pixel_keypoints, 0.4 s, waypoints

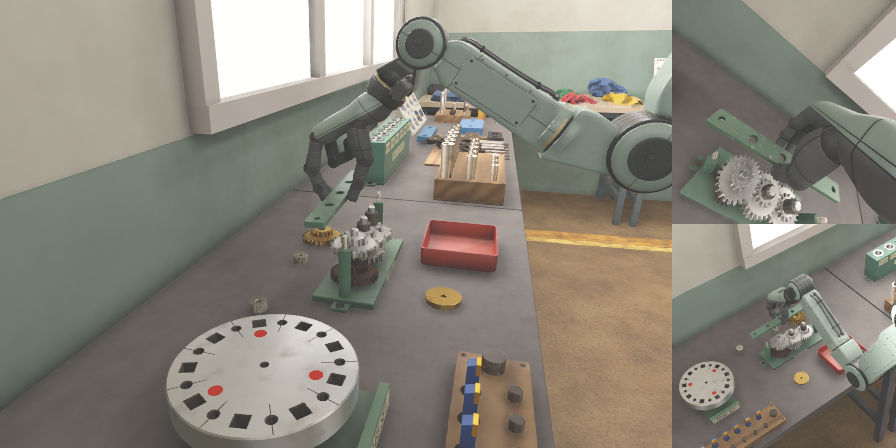R 7 -56 795, 1 93 37, -95 -10 29, 25, tips 19 35 148, 31 79 150, 8 79 150, -14 52 67. Base. Camera 395, -1 -93 -37

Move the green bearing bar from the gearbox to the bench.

R448405494460512496443509491t504533487i498482494m499483493r500500500 B500500500
